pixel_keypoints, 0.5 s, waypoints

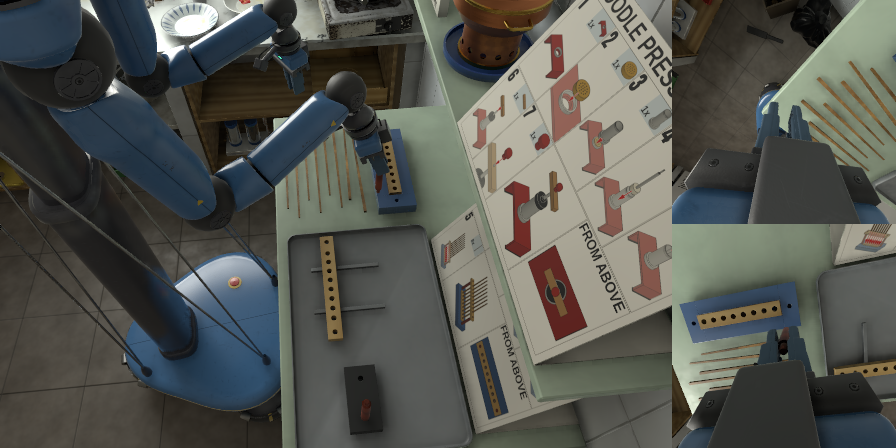R 98 -128 1087, 36 50 79, 9 82 -56, 14. L -104 -358 1292, 9 51 85, 59 66 -46, 16. Base. Camera 978, -2 -56 -83

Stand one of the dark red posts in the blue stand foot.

R534274592549325581550334589 B500500500
